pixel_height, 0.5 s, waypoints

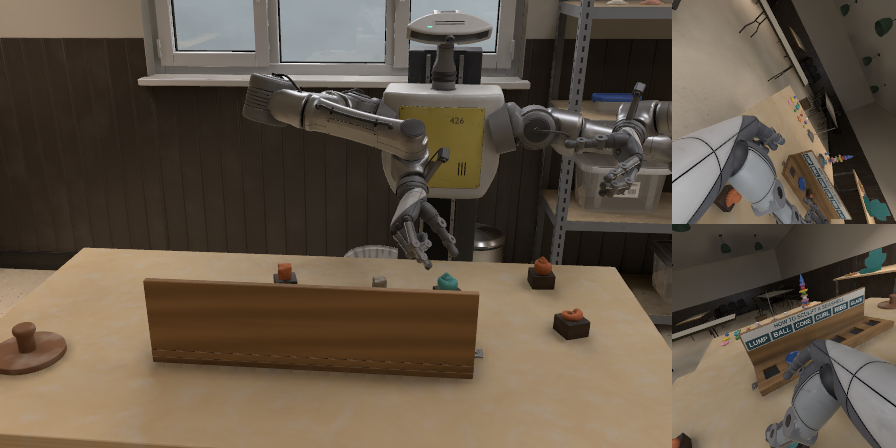R 188 493 1116, 54 65 -54, -71 0 -71, 45, tips 12 8 134, 17 93 135, 7 47 80, -11 43 71. L 483 343 1219, -94 6 -32, -32 -41 86, 104, tips 9 10 133, 25 -112 135, 6 -113 135, -11 -113 131. Base. Camera 601, 0 36 93, 100 1 0

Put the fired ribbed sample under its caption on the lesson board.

R498248087500435498500t500500500i500500500m500501499r500500500 L589159258500500500500
